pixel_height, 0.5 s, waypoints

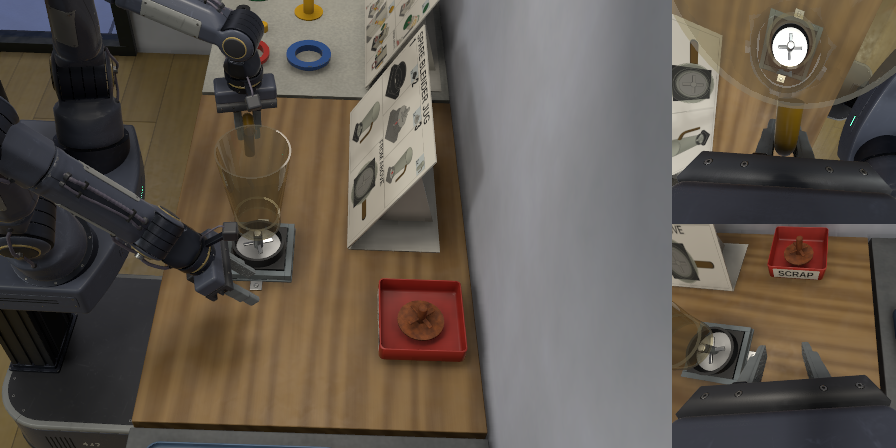R -128 1095 779, 60 79 12, 19 1 -98, 50. L -144 995 1072, -1 100 0, -98 -1 -18, 21. Base. Camera 1219, 2 76 65, 100 -3 0

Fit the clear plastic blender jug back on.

R248326125499547501500 L247133222499500499480 B500500500
